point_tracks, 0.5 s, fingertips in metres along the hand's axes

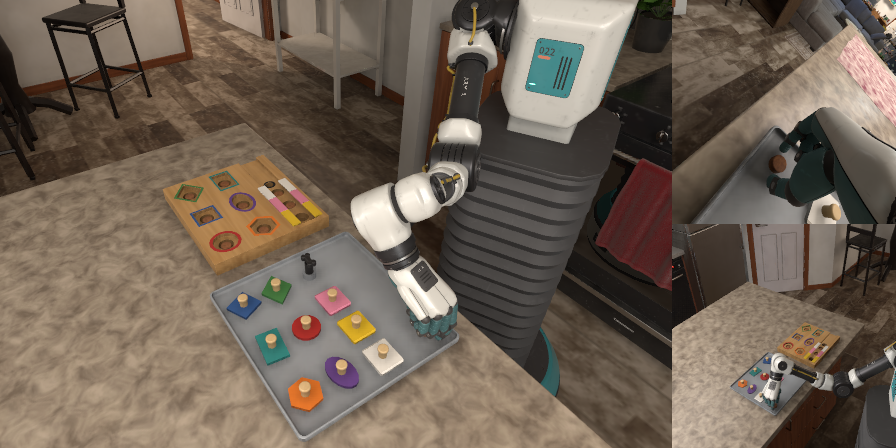R 153 171 794, 1 77 64, 73 43 -53, 18, tips 15 24 124, 15 70 126, 6 43 74, -10 40 66, -22 39 60. Base. Camera 662, -1 -77 -64
0: (435.4, 274.8, 0.717)
1: (417.1, 318.7, 0.804)
2: (436.0, 331.2, 0.784)
3 thumb: (0.015, 0.024, 0.124)
4 index: (0.015, 0.070, 0.126)
5 middle: (0.006, 0.043, 0.074)
6 ring: (-0.010, 0.040, 0.066)
7 little: (-0.022, 0.039, 0.060)
base: (0.000, 0.000, 0.000)

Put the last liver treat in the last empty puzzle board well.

0: (435.3, 275.2, 0.718)
1: (419.1, 320.4, 0.803)
2: (433.7, 330.0, 0.787)
3 thumb: (0.015, 0.029, 0.124)
4 index: (0.015, 0.063, 0.126)
7 little: (-0.021, 0.039, 0.059)
